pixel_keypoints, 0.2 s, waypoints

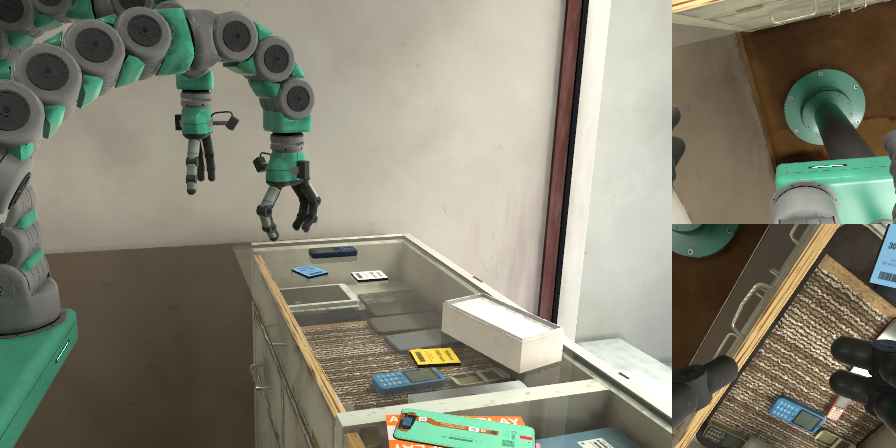R -87 13 1158, 0 97 23, 61 -18 77, 56, tips 0 -38 140, 12 36 137, -12 36 137. L -278 -89 1287, -1 97 24, 1 24 -97, 126, tips 0 75 145, 12 -74 147, -12 -74 147. Camera 1361, 1 -97 -24

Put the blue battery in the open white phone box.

R459424544444522546475510542t500500497i500501500m500501500 L361345500356443500370425500
